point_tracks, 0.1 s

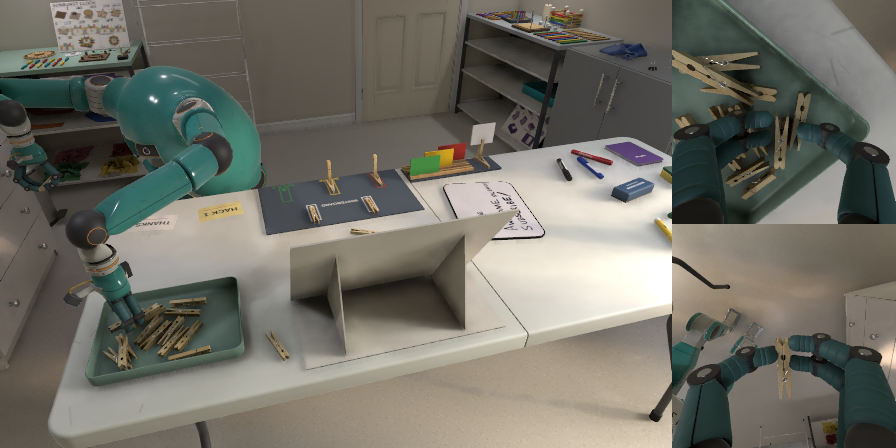R -868 -103 1326, 2 82 57, -100 4 -3, 9, tips 0 -14 129, 12 12 130, -12 12 130. L -439 203 937, 3 82 57, -74 -37 57, 24, tips 0 21 129, 12 -20 130, -12 -20 131. Base. Camera 1451, -3 -82 -57
0: (26.2, 151.4, 1.258)
1: (47.8, 188.1, 1.326)
2: (37.7, 188.5, 1.325)
3: (0.000, -0.014, 0.129)
4: (0.012, 0.012, 0.130)
5: (-0.012, 0.012, 0.130)
10: (107.6, 276.5, 0.869)
11: (120.9, 314.6, 0.949)
12: (130.7, 324.8, 0.925)
13: (0.000, 0.021, 0.129)
14: (0.012, -0.020, 0.130)
15: (-0.012, -0.020, 0.131)
base: (0.000, 0.000, 0.000)

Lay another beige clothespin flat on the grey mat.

0: (26.3, 151.7, 1.258)
1: (46.3, 188.4, 1.327)
2: (39.5, 188.7, 1.326)
3: (0.000, -0.010, 0.127)
4: (0.012, 0.007, 0.128)
5: (-0.012, 0.008, 0.128)
10: (108.6, 278.7, 0.872)
11: (121.9, 316.6, 0.953)
12: (131.6, 326.7, 0.928)
